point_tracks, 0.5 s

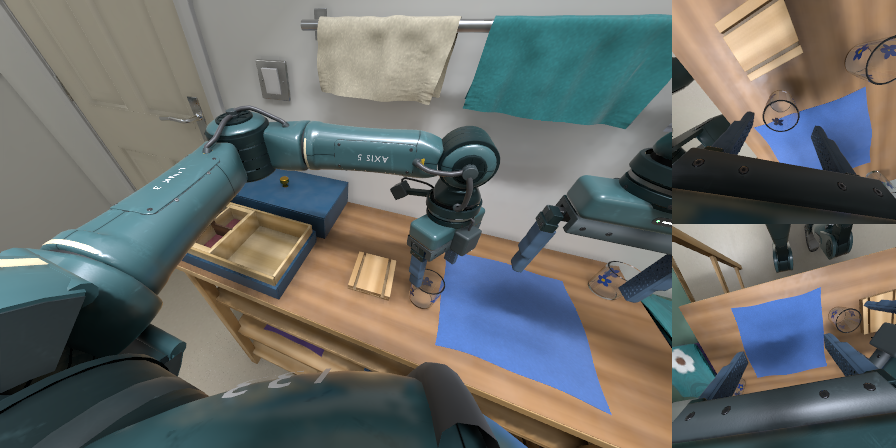R 302 64 284, 1 75 66, -92 -25 29, 107. L 178 79 407, 10 77 63, 85 -39 35, 80. Base. Head 22 42. Camera 434, 0 -74 -67
0: (664.1, 194.5, 0.205)
1: (639.2, 290.3, 0.265)
2: (515.2, 259.1, 0.302)
10: (447.9, 214.0, 0.331)
11: (451.6, 254.1, 0.424)
12: (412.9, 279.5, 0.390)
base: (0.000, 0.000, 0.000)
head: (0.385, 0.732)

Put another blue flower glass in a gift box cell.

0: (734.5, 200.1, 0.192)
1: (689.9, 298.7, 0.254)
2: (552.7, 264.0, 0.291)
10: (456.0, 219.8, 0.330)
11: (450.1, 257.8, 0.430)
12: (412.9, 281.7, 0.390)
